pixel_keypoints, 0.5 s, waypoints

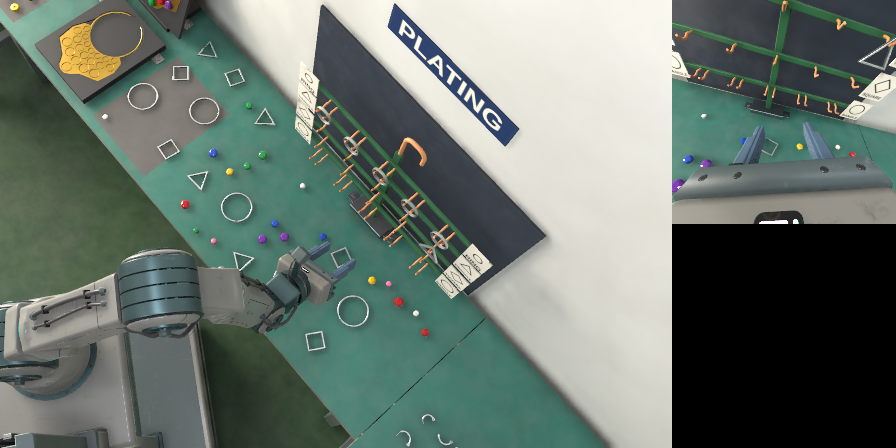R 3 65 1392, 61 -37 70, 77 50 -40, 55. Base. Camera 1485, 9 -30 -95

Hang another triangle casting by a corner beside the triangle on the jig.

R414542513421525530449558539 B500500500
